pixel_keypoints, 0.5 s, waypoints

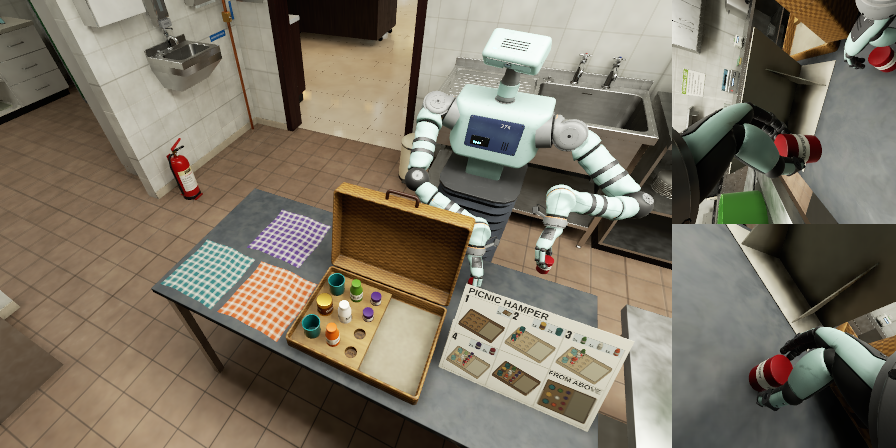R 508 216 1314, 5 71 70, -17 70 -70, 60, tips 13 3 105, 18 76 105, 4 76 105. L 671 119 1139, 31 84 44, 72 -51 47, 31, tips 13 -16 104, 18 -60 105, 3 -60 105. Base. Camera 1944, -5 -71 -70

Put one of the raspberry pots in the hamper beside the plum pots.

R643556503634576500636598506t500508500i500492500m500492500 L704507500709549497704559503t501479494i500514497m501509497 B500500500
